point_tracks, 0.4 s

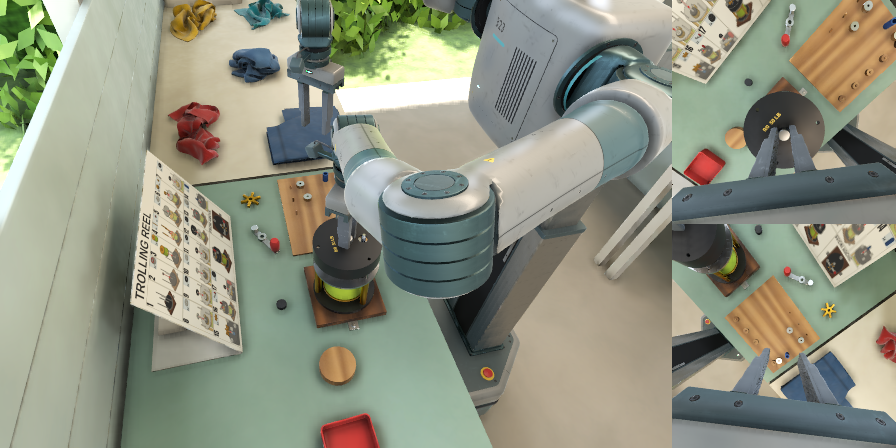R -51 -251 1043, -3 67 74, -83 -43 35, 52. L 24 28 877, -3 67 74, 42 -67 62, 21. Base. Camera 874, 3 -67 -74
0: (314.5, 79.6, 0.953)
1: (326.6, 128.5, 1.030)
2: (303.3, 118.8, 1.055)
10: (349.4, 195.8, 0.787)
11: (350.1, 229.9, 0.889)
12: (342.3, 243.1, 0.864)
base: (0.000, 0.000, 0.000)

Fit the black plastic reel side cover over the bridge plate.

0: (314.7, 79.6, 0.953)
1: (326.7, 128.5, 1.030)
2: (303.4, 118.7, 1.055)
10: (349.3, 200.8, 0.797)
11: (348.0, 237.2, 0.893)
12: (344.2, 243.7, 0.880)
